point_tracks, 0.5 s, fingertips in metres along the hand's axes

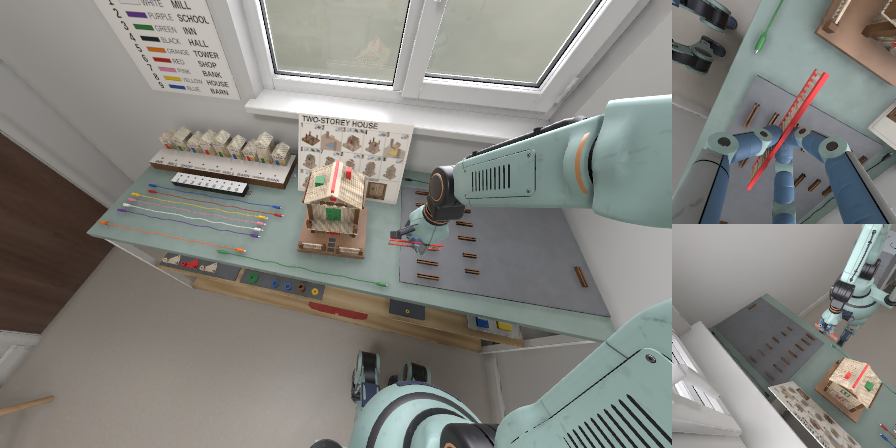R 220 49 617, 3 46 89, 16 -88 45, 0, tips 0 -11 146, 5 3 146, -5 3 146. Base. Camera 1478, 0 -54 -84
0: (430.1, 220.1, 0.511)
1: (415.0, 244.1, 0.613)
2: (415.0, 237.5, 0.622)
3 thumb: (0.000, -0.011, 0.146)
4 index: (0.005, 0.003, 0.146)
5 middle: (-0.005, 0.003, 0.146)
base: (0.000, 0.000, 0.000)

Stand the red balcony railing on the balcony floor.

0: (369.0, 210.7, 0.526)
1: (363.8, 231.2, 0.635)
2: (364.9, 219.5, 0.645)
3 thumb: (0.000, 0.006, 0.136)
4 index: (-0.018, -0.011, 0.127)
5 middle: (0.016, -0.010, 0.128)
